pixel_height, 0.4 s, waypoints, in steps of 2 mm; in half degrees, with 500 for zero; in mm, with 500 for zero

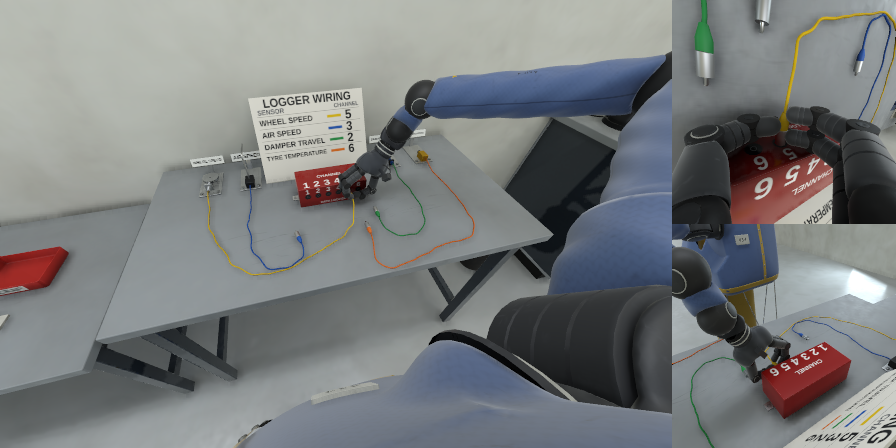R 47 543 617, -52 84 -15, -78 -54 -31, 5, tips 0 -15 158, 15 12 160, -15 12 160. Camera 1436, 0 74 67, 100 0 0

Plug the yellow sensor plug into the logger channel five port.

R349195447500500500495t500513492i500490494m500490494
